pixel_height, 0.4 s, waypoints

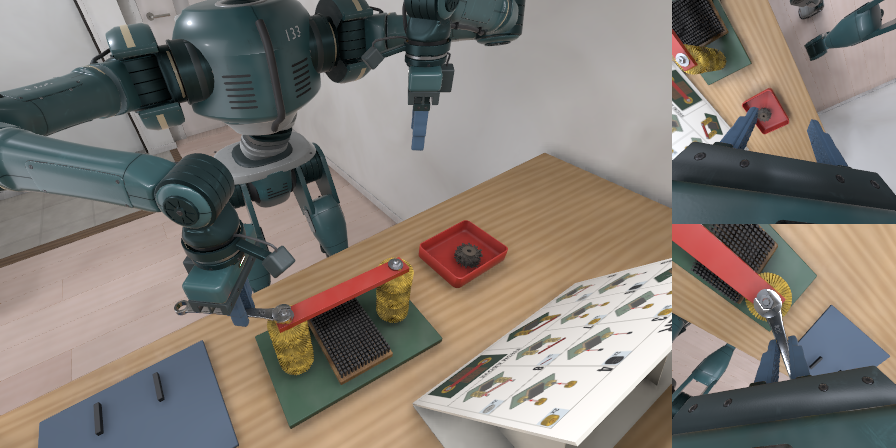R -156 408 282, 0 100 -2, -16 -2 -99, 14. L 131 294 571, 0 100 0, 16 0 99, 70. Base. Camera 571, -4 66 75, 100 6 0

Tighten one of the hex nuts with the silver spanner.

R249298163501536500486 L416131278 B500500500
